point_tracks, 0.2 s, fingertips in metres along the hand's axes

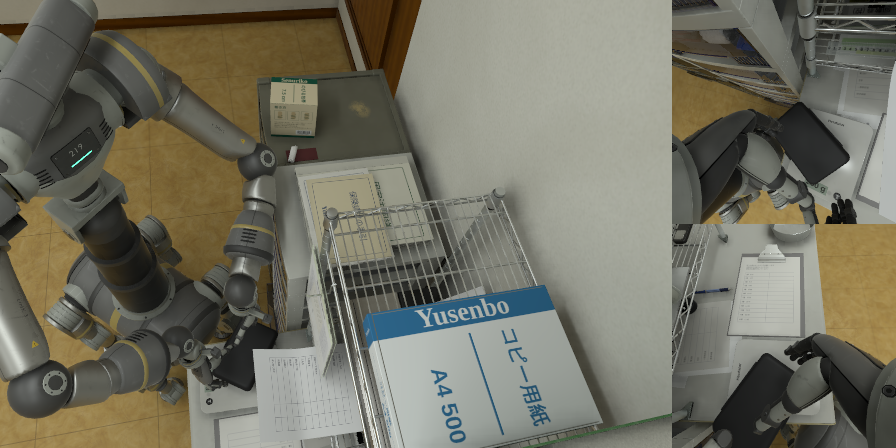R -278 361 1281, 49 0 87, -20 97 11, 81, tips 13 -11 103, 18 89 104, 4 89 106, -11 90 102, -24 88 86. L -233 276 1286, -30 87 39, -24 33 -91, 81, tips 13 11 103, 17 -89 104, 3 -90 105, -10 -90 102, -24 -88 86. Camera 2171, 10 -49 -87
0: (191.3, 377.6, 1.176)
1: (229.4, 346.2, 1.275)
2: (222.5, 383.4, 1.286)
3 thumb: (0.013, -0.011, 0.103)
4 index: (0.018, 0.089, 0.104)
5 middle: (0.004, 0.089, 0.106)
6 ring: (-0.011, 0.090, 0.102)
7 little: (-0.024, 0.088, 0.086)
10: (255.2, 292.6, 1.239)
11: (235.8, 341.6, 1.240)
12: (251.7, 320.8, 1.332)
13 thumb: (0.013, 0.011, 0.103)
14 index: (0.017, -0.089, 0.104)
15 middle: (0.003, -0.090, 0.105)
16 ring: (-0.010, -0.090, 0.102)
17 little: (-0.024, -0.088, 0.086)

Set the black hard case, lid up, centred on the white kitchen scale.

0: (195.1, 382.1, 1.186)
1: (231.7, 348.6, 1.284)
2: (225.4, 384.8, 1.299)
3 thumb: (0.013, -0.010, 0.103)
4 index: (0.017, 0.089, 0.104)
5 middle: (0.004, 0.089, 0.105)
6 ring: (-0.010, 0.090, 0.102)
10: (250.3, 297.8, 1.226)
11: (231.0, 346.4, 1.234)
12: (247.8, 323.8, 1.324)
13 thumb: (0.013, 0.010, 0.103)
